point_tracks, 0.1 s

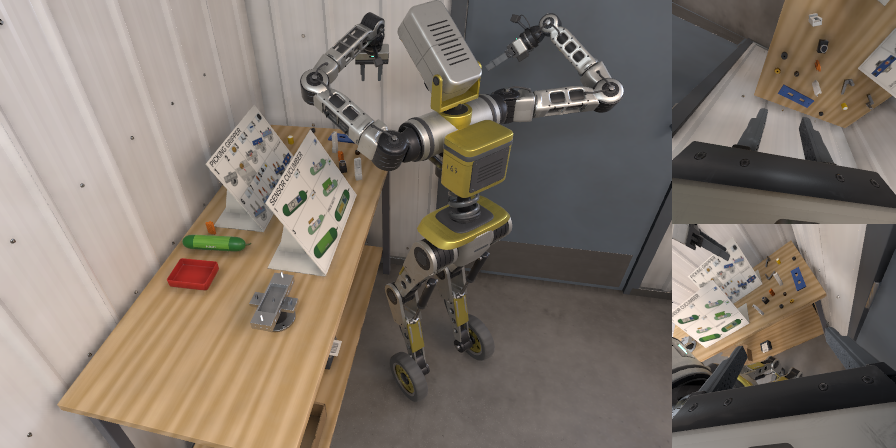R 539 -551 1645, -72 43 54, 39 -39 83, 110. L 124 -516 1669, 4 51 86, -100 -1 5, 46. Base. Camera 1883, -7 -77 -63
0: (523.5, 41.5, 1.580)
1: (488.7, 65.7, 1.591)
2: (493.1, 61.4, 1.699)
10: (371.0, 47.4, 1.565)
11: (360.9, 75.8, 1.670)
12: (379.7, 75.6, 1.667)
base: (0.000, 0.000, 0.000)

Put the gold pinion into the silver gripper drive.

0: (523.5, 41.5, 1.580)
1: (488.7, 65.7, 1.591)
2: (493.0, 61.4, 1.699)
10: (373.5, 55.9, 1.616)
11: (362.9, 83.6, 1.718)
12: (381.0, 82.5, 1.719)
